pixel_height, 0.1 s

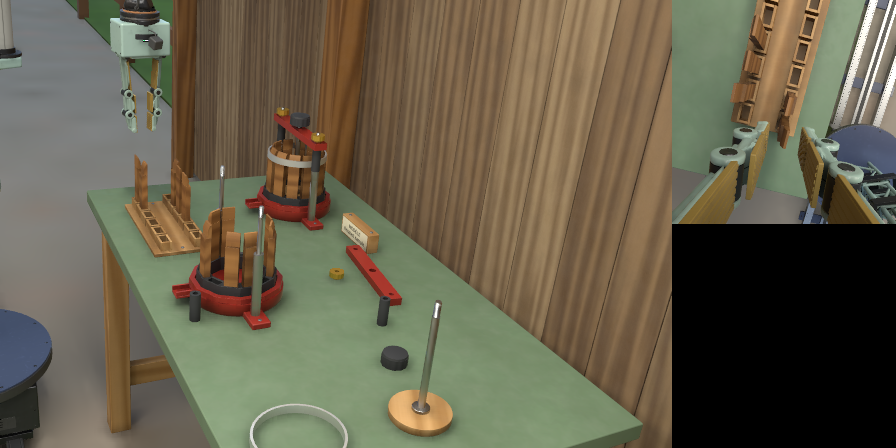R -419 584 1841, 2 100 -2, -84 0 -55, 34. Base. Camera 832, 4 40 91, 100 -9 0

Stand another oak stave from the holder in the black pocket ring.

R138134205502512501500 B500500500
